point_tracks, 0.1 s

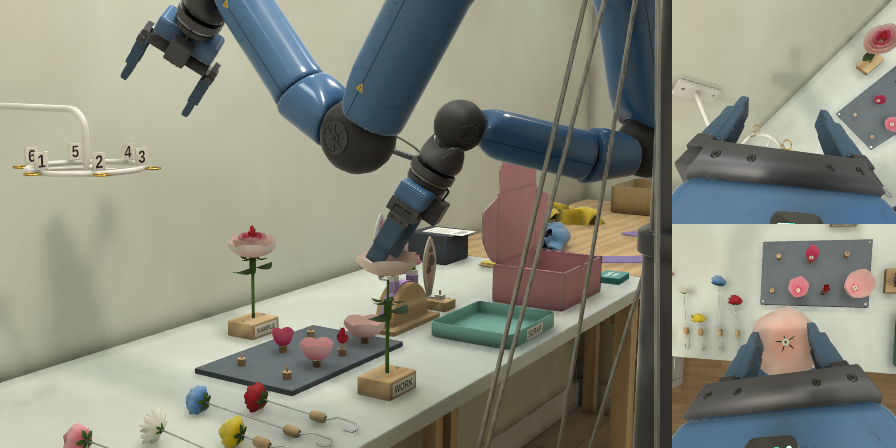R 76 43 1548, -46 82 33, 38 -15 91, 63. L -267 -206 1542, -51 64 58, 84 51 18, 94. Base. Camera 1296, 0 -99 -16
0: (423.8, 185.1, 1.508)
1: (375.5, 256.1, 1.510)
2: (393.8, 246.5, 1.586)
10: (192.4, 27.6, 1.473)
11: (191.0, 106.9, 1.552)
12: (125.2, 66.6, 1.532)
base: (0.000, 0.000, 0.000)

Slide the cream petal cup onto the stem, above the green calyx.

0: (423.6, 186.5, 1.510)
1: (375.2, 257.6, 1.511)
2: (393.8, 247.7, 1.588)
